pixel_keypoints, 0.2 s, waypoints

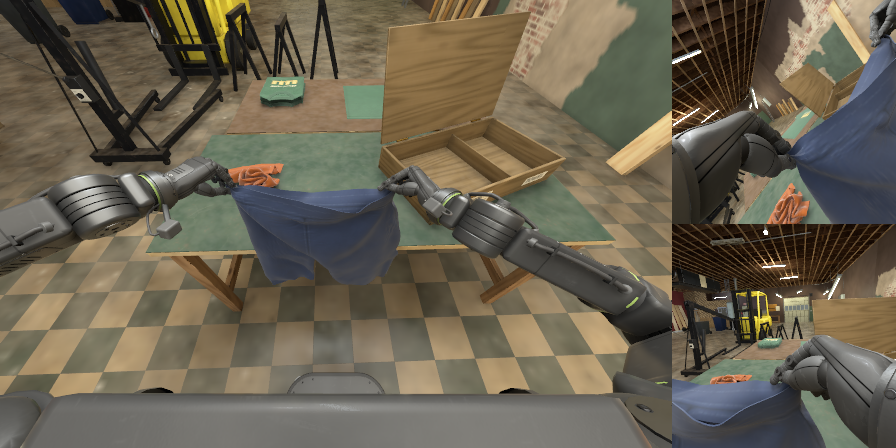R 101 -74 470, -72 9 69, 17 -94 30, 0, tips 14 48 101, 20 38 104, 4 32 101, -8 36 47, -18 35 43. L -223 -76 471, 26 17 95, -43 90 -4, 0, tips 12 -33 105, 18 -43 106, 3 -42 107, -10 -38 102, -23 -39 92. Base. Head 0 52. Camera 683, 0 -62 -79

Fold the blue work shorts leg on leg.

R598446559543471559544458558t507534471i492481488m498487489r500500500l500499501 L353432575397469556402457558t509454465i496527484m503517489r500500500l500499500 B500500500
